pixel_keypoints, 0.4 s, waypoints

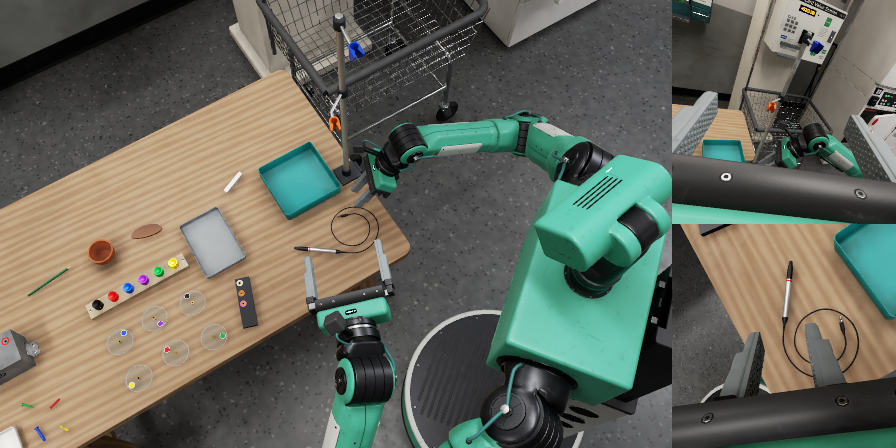R 55 -71 1564, -52 54 66, -14 -82 55, 36. L 13 54 1045, -15 -87 48, 96 -24 -14, 110. Camera 1628, -4 -41 -91

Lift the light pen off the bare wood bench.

R516497556494535567495506561 L519648500544533500470561500
